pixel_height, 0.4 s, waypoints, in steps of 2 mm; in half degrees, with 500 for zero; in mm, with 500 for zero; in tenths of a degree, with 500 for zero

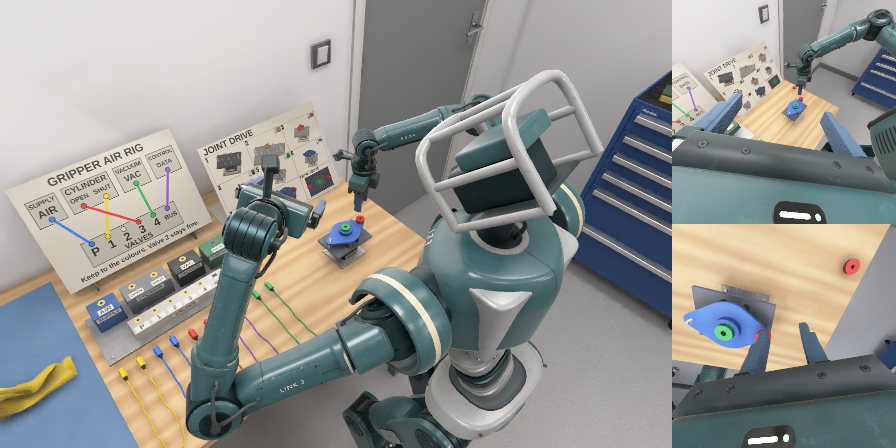R 92 881 959, 1 100 0, 38 0 93, 42. L -72 533 597, 17 43 89, 94 21 -28, 110. Base. Camera 1818, 1 71 70, 100 -2 0

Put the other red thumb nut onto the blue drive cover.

R360193448500449500500 L289194642 B500500500
